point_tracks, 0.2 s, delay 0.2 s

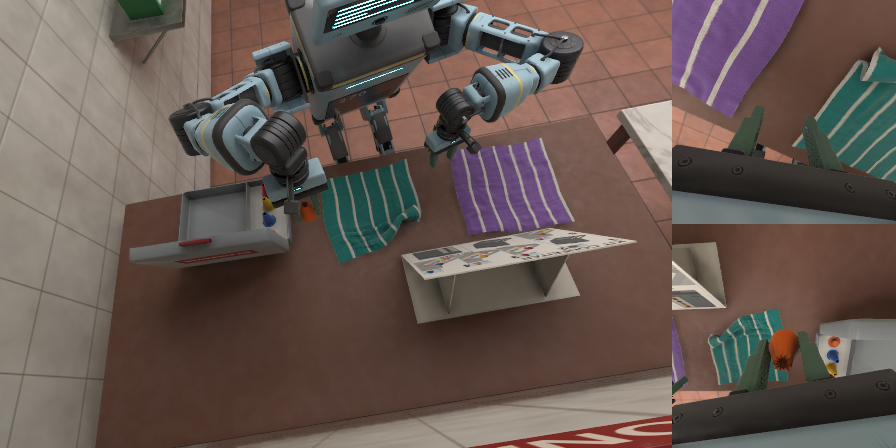R -60 -26 768, 16 54 83, -94 35 -4, 33. L 310 -191 1062, 11 43 90, -89 44 -10, 47. Base. Camera 1816, -11 -43 -90
0: (291.7, 174.0, 0.668)
1: (318.1, 206.7, 0.769)
2: (294.8, 215.2, 0.766)
10: (447.6, 131.0, 0.955)
11: (430.8, 162.6, 1.059)
12: (450.4, 153.2, 1.066)
base: (0.000, 0.000, 0.000)

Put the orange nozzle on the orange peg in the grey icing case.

0: (291.7, 173.7, 0.668)
1: (317.4, 206.7, 0.768)
2: (295.4, 214.8, 0.766)
10: (447.7, 130.8, 0.955)
11: (430.8, 162.5, 1.059)
12: (450.4, 153.0, 1.066)
base: (-0.097, -0.016, -0.156)
